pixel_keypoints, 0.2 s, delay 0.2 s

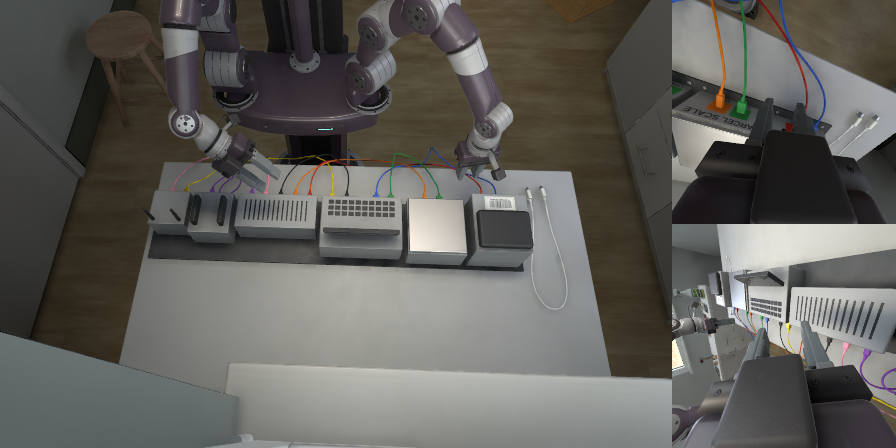R -161 -105 1073, 71 50 49, -70 47 54, 46. L 344 -134 1193, 1 41 91, 99 -14 5, 30. Base. Camera 1139, -2 -41 -91

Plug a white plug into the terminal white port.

R387388501438421500422443500 L641383499638419499619424499 B500524500
